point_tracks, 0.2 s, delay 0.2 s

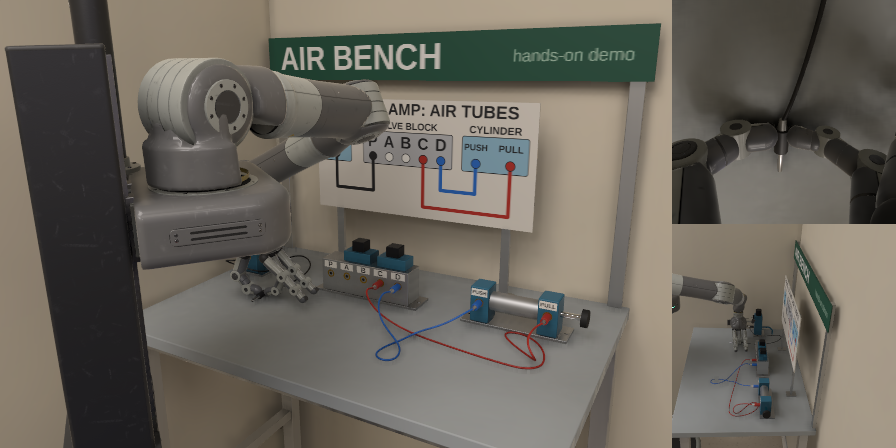R -173 171 1487, 12 96 23, 90 -1 -43, 8, tips 0 -18 157, 30 119 162, 0 13 158, -30 122 159. Base. Camera 577, -3 -96 -28
0: (255.7, 246.2, 1.459)
1: (258.4, 293.5, 1.493)
2: (268.1, 294.0, 1.481)
3: (0.000, -0.018, 0.157)
4: (0.030, 0.119, 0.162)
5: (0.000, 0.013, 0.158)
6: (-0.030, 0.122, 0.159)
base: (0.000, 0.000, 0.000)

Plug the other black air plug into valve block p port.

0: (255.2, 238.2, 1.453)
1: (259.3, 286.0, 1.486)
2: (266.4, 286.2, 1.477)
3: (0.000, -0.003, 0.148)
4: (0.030, 0.107, 0.170)
5: (0.000, -0.011, 0.144)
6: (-0.030, 0.110, 0.169)
